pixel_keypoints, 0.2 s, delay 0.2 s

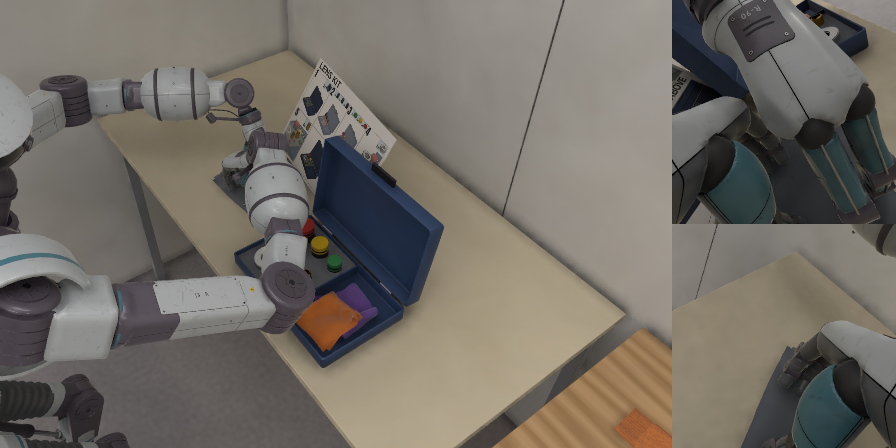R -262 -88 1801, 1 68 73, -67 -54 51, 63, tips 21 17 153, 30 100 154, 6 100 154. L -209 -126 1840, -4 72 70, -68 -53 51, 63, tips 21 -16 153, 30 -100 155, 6 -100 155. Base. Camera 1263, 2 -70 -72

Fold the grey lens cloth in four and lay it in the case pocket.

R401405501414463502398443500t500500500i500500500m500500500 L425385501417422502436447500t500500500i500500500m500500500 B500500500
